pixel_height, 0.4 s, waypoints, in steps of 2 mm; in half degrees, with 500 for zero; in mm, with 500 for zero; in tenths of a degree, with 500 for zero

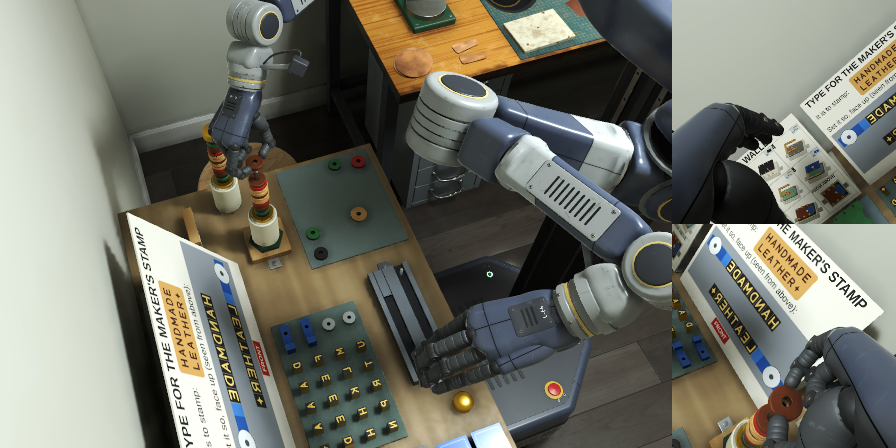R -134 948 711, 22 96 -16, -58 0 -81, 15, tips 17 26 107, 17 67 108, 7 45 65, -10 42 57, -22 41 52. L 153 761 302, -25 97 -5, 95 26 18, 96, tips 15 12 123, 21 -106 124, 4 -106 125, -13 -107 122, -28 -104 102. Base. Camera 2022, 0 85 53, 100 0 0

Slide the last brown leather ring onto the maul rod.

R255169533500498500485t500503498i501495498m500500500r500499500l501499500 L467353631500500499500 B500500500
